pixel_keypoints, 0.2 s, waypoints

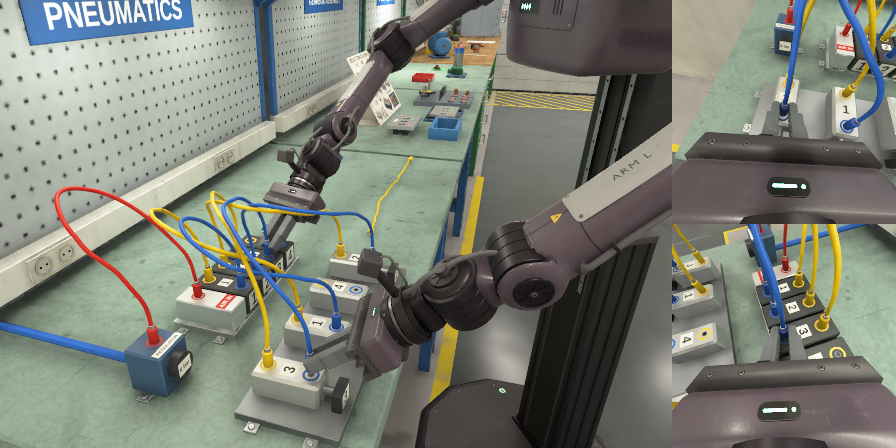R -125 37 917, -45 82 -35, -83 -24 50, 12. L -25 174 626, -79 46 40, 20 -42 89, 12. Base. Camera 510, 0 -90 -43

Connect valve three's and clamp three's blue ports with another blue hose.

R465462511439540516431535510 L559662511485707503482722520 B500500500
